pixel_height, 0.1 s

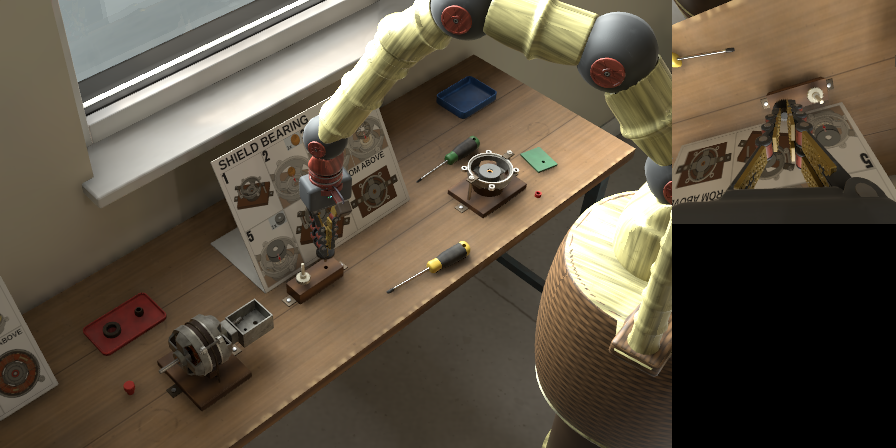R -20 1384 1324, -1 100 1, -89 0 -46, 9. Base. Camera 1493, 0 71 70, 100 0 0

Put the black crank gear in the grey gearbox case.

R319232148500500500492
